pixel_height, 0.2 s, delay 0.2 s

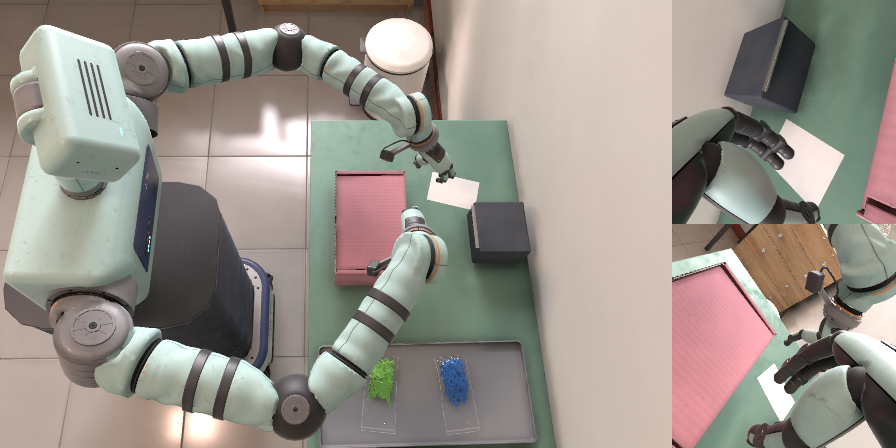R 155 964 367, 17 99 3, 1 -3 100, 40, tips 13 13 104, 18 65 105, 4 66 105. L 219 1063 560, -5 98 20, -87 -14 48, 41, tips 12 -12 104, 18 -66 106, 4 -66 105. Camera 1152, 1 93 38, 100 -1 0

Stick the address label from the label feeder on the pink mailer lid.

R411235187500500500499t500500500m500500500 L431172065486473505501t500500500i500500500
